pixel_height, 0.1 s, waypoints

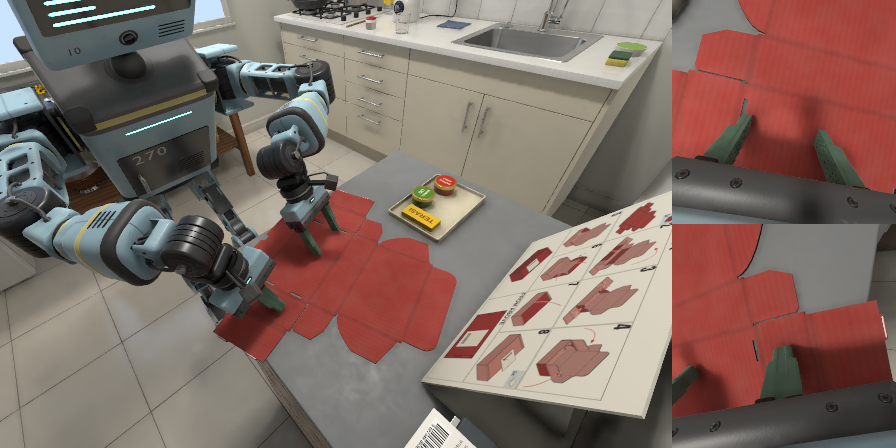R -143 514 309, 42 91 5, -47 26 -85, 0. L -53 513 481, 37 91 -20, -48 1 -88, 75. Base. Camera 532, -4 70 72, 100 5 0

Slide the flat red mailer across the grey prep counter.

R254284012500516500501 L311228013499516499500 B500500500
